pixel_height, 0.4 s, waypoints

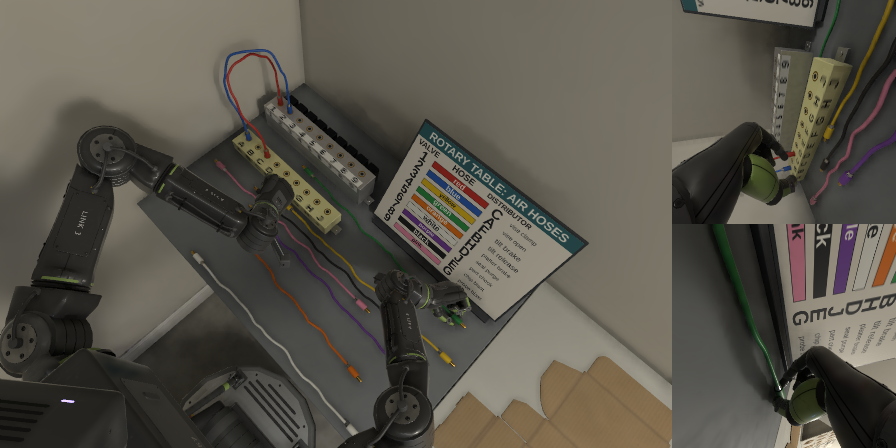R 302 1023 222, 49 68 -54, 75 -1 66, 4, tips 15 33 123, 16 60 124, 6 43 73, -10 40 65, -21 39 58. L -157 916 499, -49 68 54, -74 -1 -67, 12, tips 15 -28 124, 15 -66 125, 6 -44 74, -10 -40 66, -21 -39 60. Base. Camera 1034, 1 91 42, 100 -1 0

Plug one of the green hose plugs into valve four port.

R454317010499498501509t501497500i499505501m500501502r500500501l500500501 L266193119500500499501t500500500i499500500m500500500r500500500l500500500 B500500500
